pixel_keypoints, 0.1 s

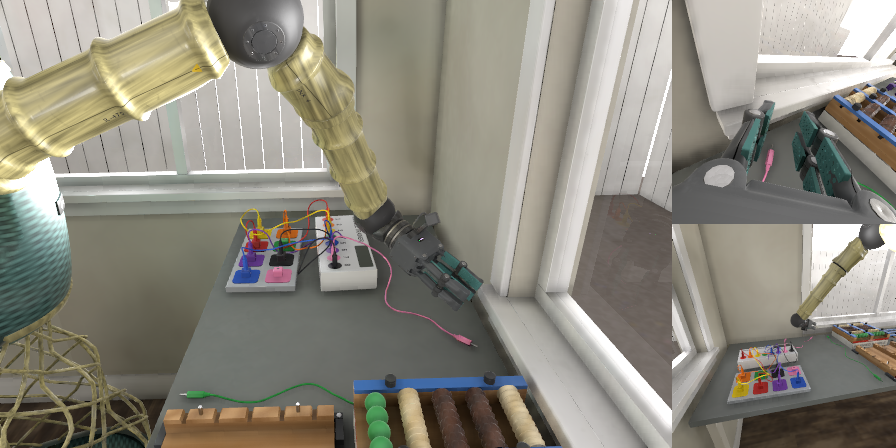R 234 123 844, 67 62 -41, -68 30 -66, 36. Camera 574, -2 -91 -41

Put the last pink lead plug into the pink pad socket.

R577546505632599506617618506
